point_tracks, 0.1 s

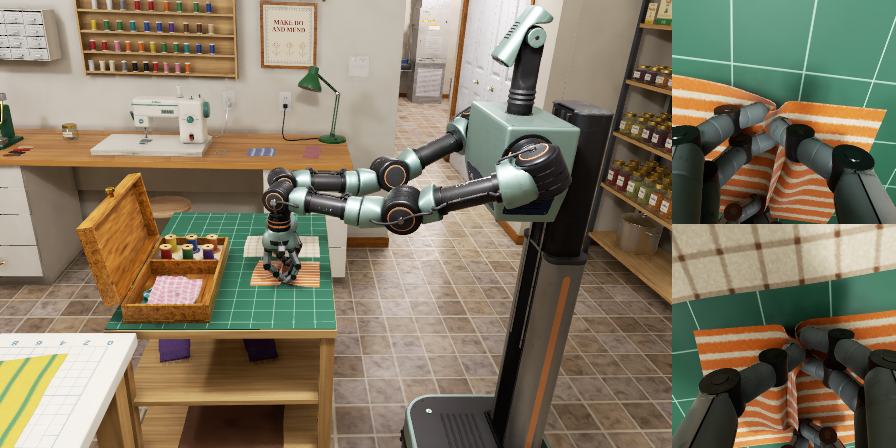R -157 103 1533, -3 92 38, 100 5 -3, 0, tips 0 7 141, 12 20 145, -12 18 145. L -153 144 1437, -4 91 41, -99 2 -13, 0, tips 0 -3 143, 12 -20 145, -12 -13 145. Base. Camera 1582, 3 -92 -40
0: (280.8, 220.1, 1.487)
1: (277.7, 258.2, 1.533)
2: (284.5, 258.5, 1.533)
3: (0.000, 0.007, 0.141)
4: (0.012, 0.020, 0.145)
5: (-0.012, 0.018, 0.145)
10: (278.4, 236.3, 1.388)
11: (275.1, 276.1, 1.436)
12: (282.5, 275.9, 1.438)
13: (0.000, -0.003, 0.143)
14: (0.012, -0.020, 0.145)
15: (-0.012, -0.013, 0.145)
base: (0.000, 0.000, 0.000)

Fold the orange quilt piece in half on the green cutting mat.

0: (280.8, 219.9, 1.487)
1: (277.6, 258.1, 1.533)
2: (284.5, 258.4, 1.532)
3: (0.000, 0.011, 0.139)
4: (0.012, 0.017, 0.144)
5: (-0.012, 0.011, 0.143)
10: (278.5, 236.4, 1.388)
11: (275.3, 276.3, 1.435)
12: (282.7, 276.0, 1.438)
13: (0.000, -0.011, 0.139)
14: (0.012, -0.019, 0.144)
15: (-0.012, -0.003, 0.142)
